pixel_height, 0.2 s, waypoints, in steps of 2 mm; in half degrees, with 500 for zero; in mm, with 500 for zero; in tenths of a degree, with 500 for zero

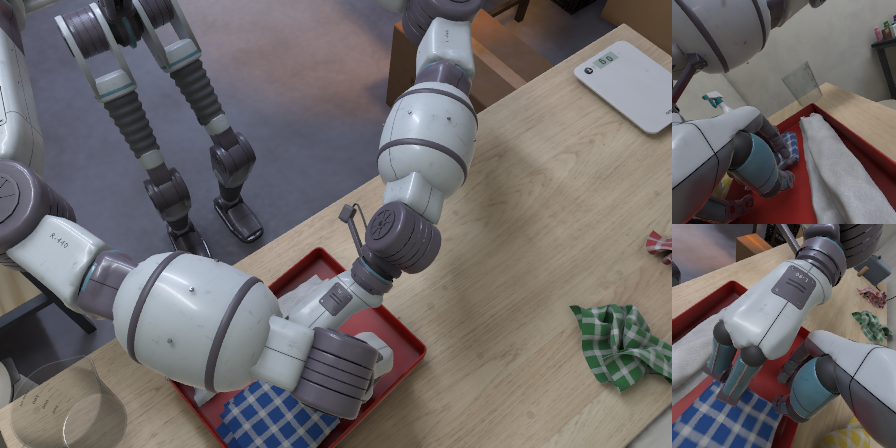R 10 895 224, -24 94 -22, 69 33 65, 21, tips 22 37 153, 30 78 154, 6 78 154. L -54 897 287, -24 94 -23, 68 34 65, 21, tips 21 -37 153, 30 -78 154, 6 -78 154. Base. Camera 1790, 0 87 50, 100 0 0

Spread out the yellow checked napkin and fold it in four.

R345385453502500498500t500500500i500500500m500500500 L305345452502500498499t500501500i500500500m499500500
